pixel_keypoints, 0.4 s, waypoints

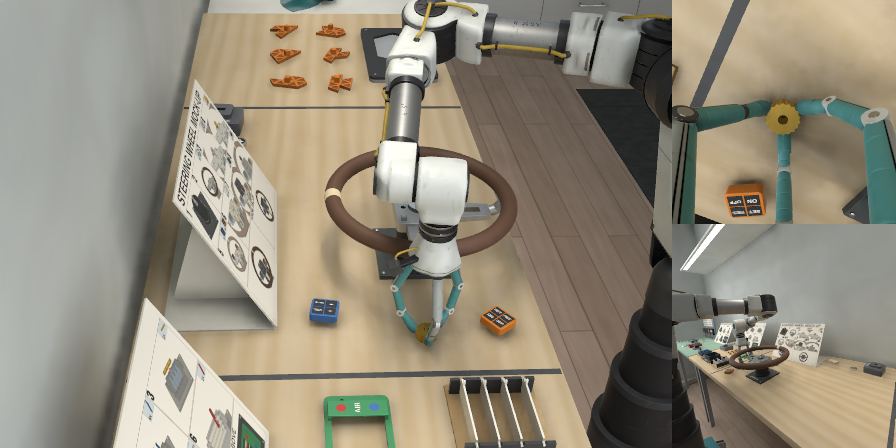R 152 179 1391, -2 82 58, -8 -58 81, 29, tips 0 -21 198, 18 11 199, -18 11 198. Base. Camera 957, 2 -82 -58

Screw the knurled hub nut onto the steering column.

R599529473593627479590607471t500511497i485491495m514491495 B500500500
